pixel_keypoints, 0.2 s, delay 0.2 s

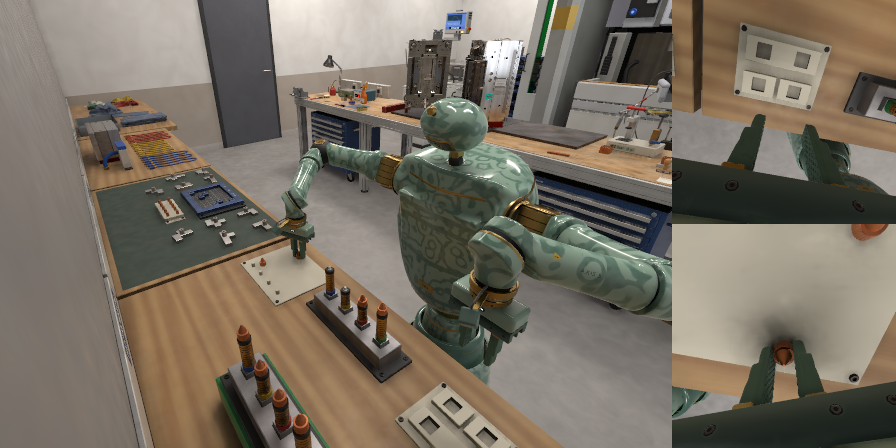R -129 105 1240, 2 88 48, -87 -22 44, 21. L 246 216 616, 2 87 49, -58 -39 72, 40. Base. Camera 700, -2 -88 -48

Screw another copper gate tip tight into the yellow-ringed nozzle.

R463496470468544476463542467 L652604500 B500500500
